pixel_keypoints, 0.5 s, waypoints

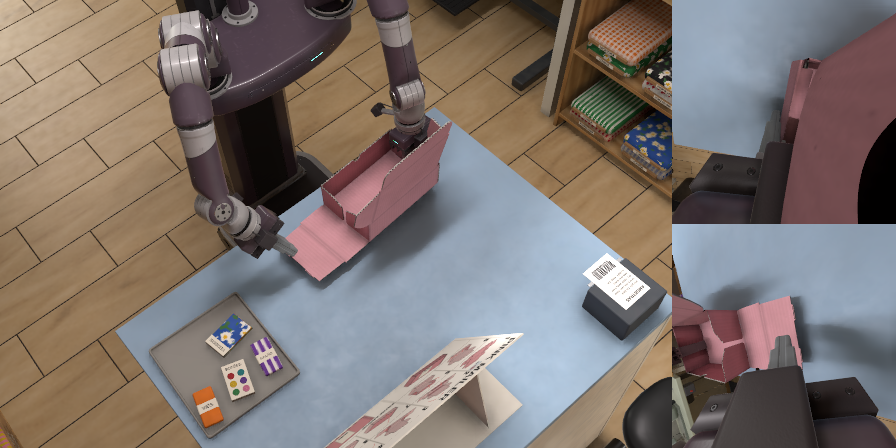R -100 54 1759, 63 39 67, -60 79 10, 0. L 184 -148 1929, 13 61 78, -72 60 -35, 13. Base. Camera 1584, -7 -55 -83

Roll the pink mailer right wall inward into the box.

R402526507446549502441560503 L573347494572405495579396493 B500500500
